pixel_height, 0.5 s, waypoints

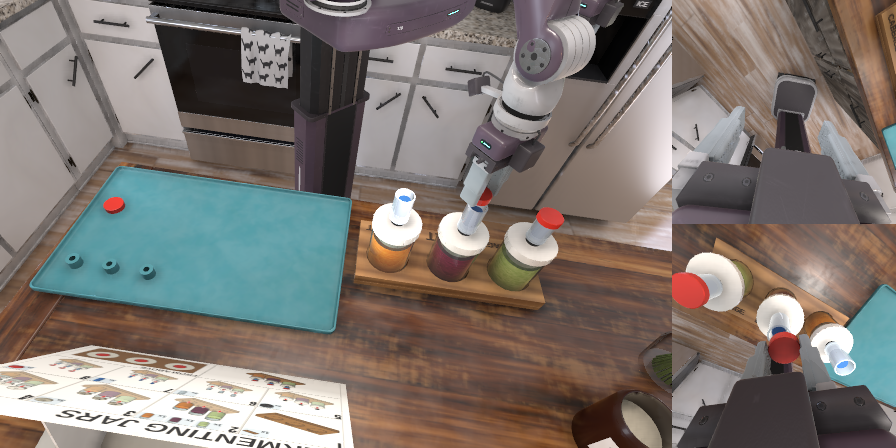R 261 409 430, 0 100 0, -84 0 -54, 38. L 494 341 766, 0 100 0, -77 0 -63, 94. Base. Camera 641, 6 76 64, 100 -8 0

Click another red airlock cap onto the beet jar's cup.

R485194225499498499491 L563056299 B500500500
